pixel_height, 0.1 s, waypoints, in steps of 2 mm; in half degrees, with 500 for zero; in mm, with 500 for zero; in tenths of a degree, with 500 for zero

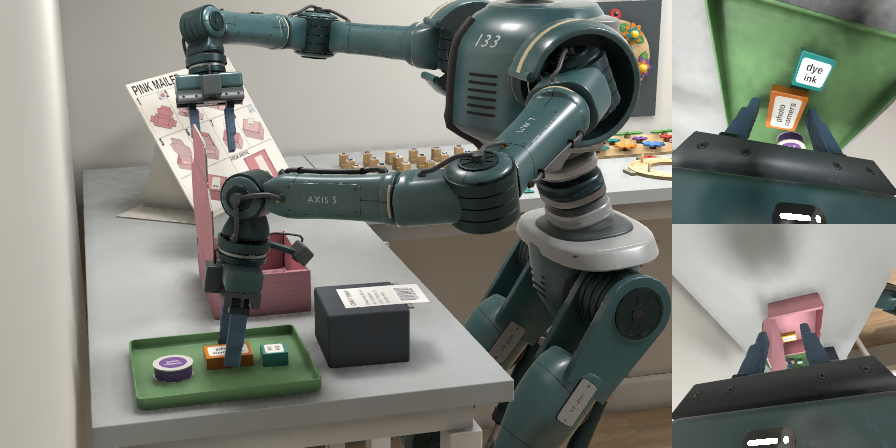R -211 384 1850, 10 93 -36, 97 -1 24, 44. L -152 560 1386, -17 98 -4, 20 -1 -98, 65. Base. Camera 1384, -1 27 96, 100 2 0

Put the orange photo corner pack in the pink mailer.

R214145500500500499500 L229349410501499500497 B500500500
